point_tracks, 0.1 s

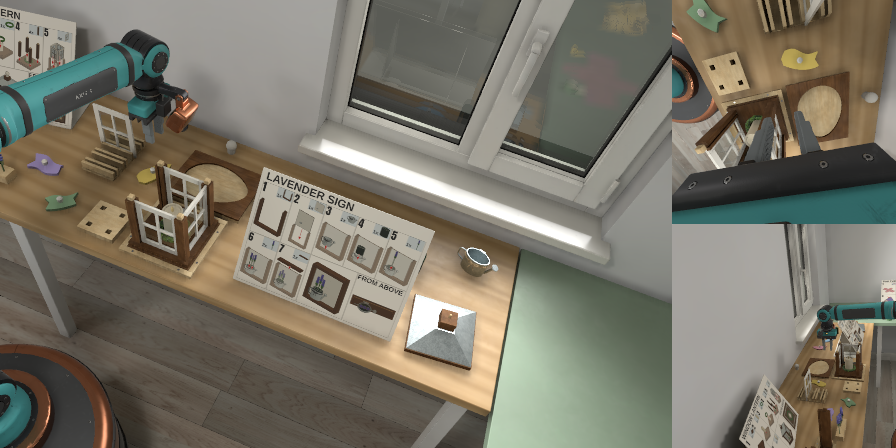R -445 -223 1372, -15 64 76, 34 -68 64, 30. Base. Camera 1953, 15 -63 -76
0: (148.3, 92.4, 1.281)
1: (147.8, 138.2, 1.356)
2: (159.0, 126.4, 1.388)
base: (0.000, 0.000, 0.000)

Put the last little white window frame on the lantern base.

0: (128.9, 78.1, 1.318)
1: (129.3, 123.3, 1.393)
2: (140.6, 112.1, 1.425)
